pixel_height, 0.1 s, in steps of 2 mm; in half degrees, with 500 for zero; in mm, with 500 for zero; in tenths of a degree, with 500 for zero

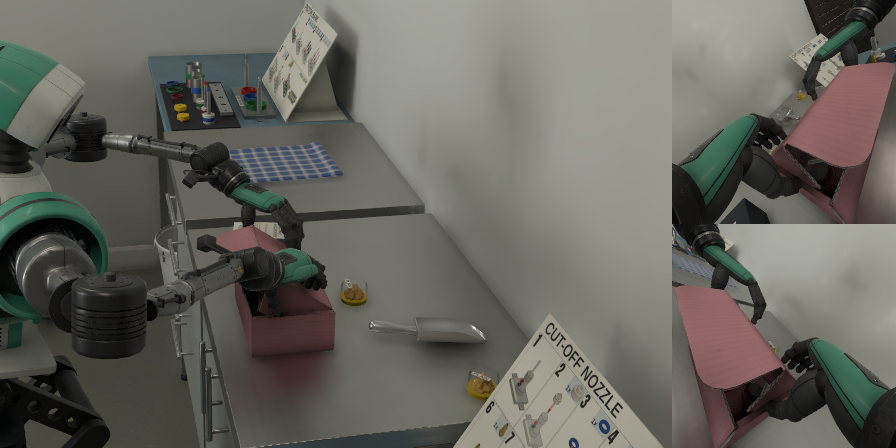R -49 867 1550, 12 92 38, 57 -38 73, 60, tips 15 10 125, 22 86 125, 4 84 125, -13 85 121, -28 87 109. L -90 867 1727, 27 92 -30, -84 37 39, 61, tips 15 -9 124, 21 -86 125, 4 -84 125, -13 -85 122, -28 -86 109. Base. Camera 1851, 2 43 91, 100 -4 0

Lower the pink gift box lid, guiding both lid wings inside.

R290294492500500500498t500500500i499495500m500500500r500500500l500500500 L272246493501499500498t500503500i500502500m500497500r500497500l500499500 B500500500
